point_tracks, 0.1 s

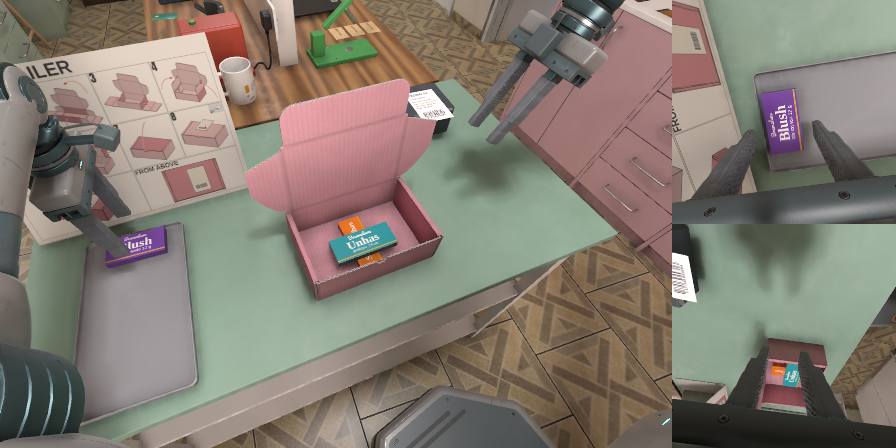R 263 -168 575, -43 66 61, 38 75 -54, 40. L -381 10 579, 0 57 82, 32 78 -54, 78. Base. Camera 552, 0 -58 -82
0: (541.7, 61.0, 0.501)
1: (475.0, 117.0, 0.591)
2: (496.4, 137.4, 0.559)
10: (75.2, 183.0, 0.481)
11: (118.1, 251.5, 0.553)
12: (120.0, 208.0, 0.605)
base: (0.000, 0.000, 0.000)

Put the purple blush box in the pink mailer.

0: (541.6, 61.0, 0.501)
1: (474.9, 117.0, 0.591)
2: (496.3, 137.4, 0.559)
10: (77.5, 184.1, 0.484)
11: (119.9, 252.1, 0.556)
12: (121.6, 208.8, 0.609)
